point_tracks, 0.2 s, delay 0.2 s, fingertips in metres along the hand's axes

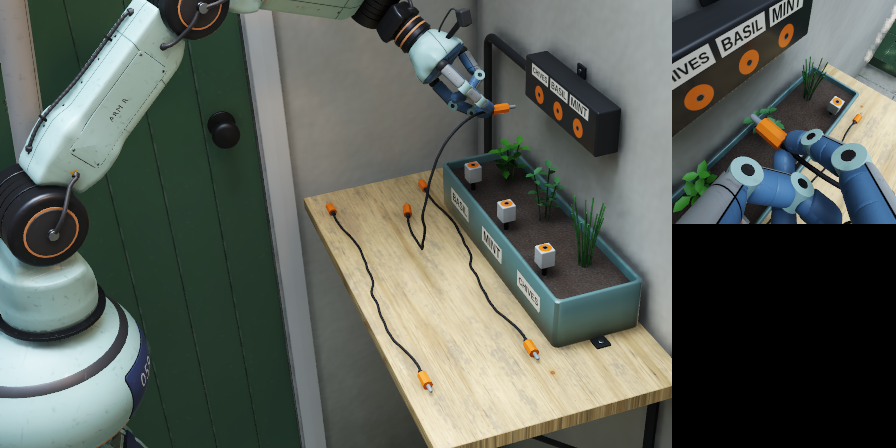R 240 -191 1561, 71 70 -10, -70 68 -24, 16, tips 0 28 99, 8 5 147, -10 5 148. Camera 985, -8 -84 -54
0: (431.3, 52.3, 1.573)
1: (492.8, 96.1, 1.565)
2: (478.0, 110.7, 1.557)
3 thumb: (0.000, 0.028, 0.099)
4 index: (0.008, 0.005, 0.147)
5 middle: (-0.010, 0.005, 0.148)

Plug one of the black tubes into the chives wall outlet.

0: (439.0, 51.2, 1.577)
1: (497.5, 97.7, 1.568)
2: (489.0, 106.2, 1.562)
4 index: (-0.005, 0.004, 0.141)
5 middle: (0.003, 0.004, 0.142)
